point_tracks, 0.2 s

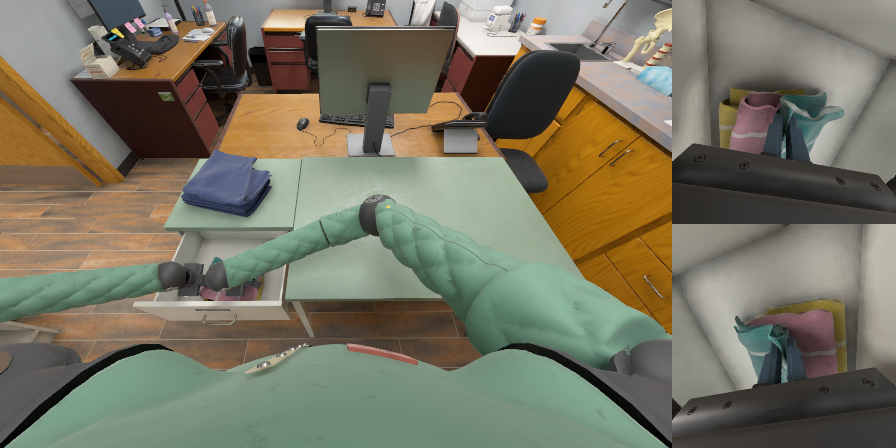R -345 224 870, -1 32 95, 1 95 -32, 9. L -504 224 870, -1 32 95, -1 -95 32, 7. Base. Head 0 54. Camera 1515, 1 -58 -82
0: (233.2, 278.1, 0.757)
1: (246.6, 276.9, 0.875)
2: (245.8, 284.5, 0.866)
10: (185.9, 277.9, 0.756)
11: (205.8, 277.0, 0.874)
12: (204.6, 284.2, 0.866)
base: (0.000, 0.000, 0.000)
head: (-0.002, 0.949)

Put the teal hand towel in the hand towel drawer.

0: (233.2, 277.7, 0.757)
1: (246.9, 274.4, 0.878)
2: (245.4, 287.0, 0.862)
10: (186.3, 277.5, 0.756)
11: (206.3, 274.3, 0.878)
12: (204.2, 286.8, 0.862)
